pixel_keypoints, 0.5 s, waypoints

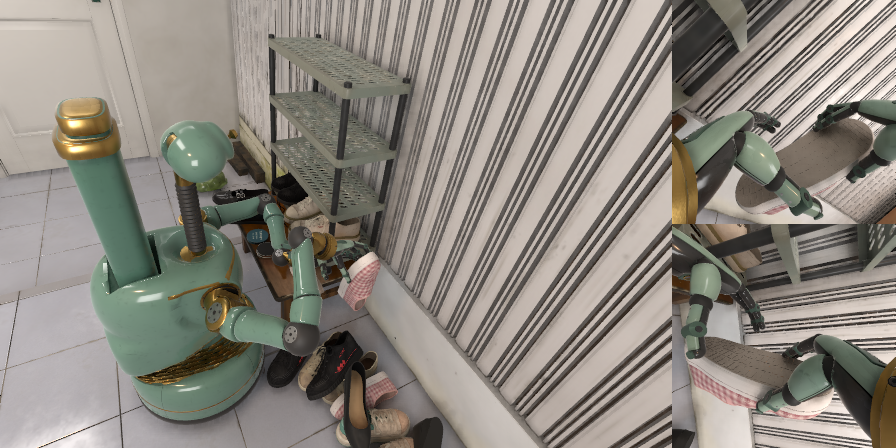R 52 118 911, 47 81 36, 60 -59 55, 71, tips 13 5 107, 18 84 106, 4 92 104. L 20 125 982, 62 41 -67, -78 38 -50, 81, tips 13 19 99, 18 -97 99, 4 -98 101. Camera 1150, 9 -78 -62

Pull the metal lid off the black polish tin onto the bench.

R497511500511581504526552495t503542493i497478502m502481501 L490547477502588471531561470t500500500i500499501m500500500
